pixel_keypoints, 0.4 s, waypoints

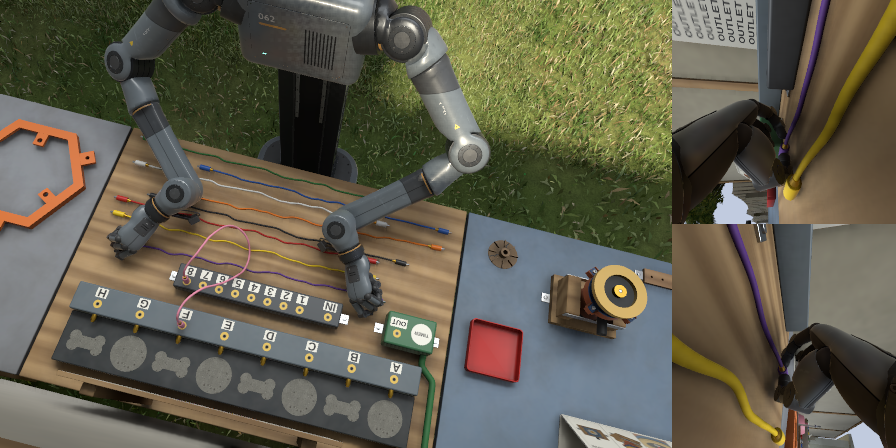R -545 43 1256, -81 13 58, -28 78 -56, 2, tips 17 32 107, 25 56 109, 6 45 63, -14 42 56. L 102 196 1262, 64 51 57, 15 -81 56, 10, tips 16 -27 107, 26 -65 109, 6 -43 75, -13 -40 67. Base. Camera 1236, 9 -37 -92

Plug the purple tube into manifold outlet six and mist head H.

R311516499284521498282527501t502507498i500492495m500500501r500500500 L509583499539608497538621501t501495501i499508500m500500500r500500500 B500500500
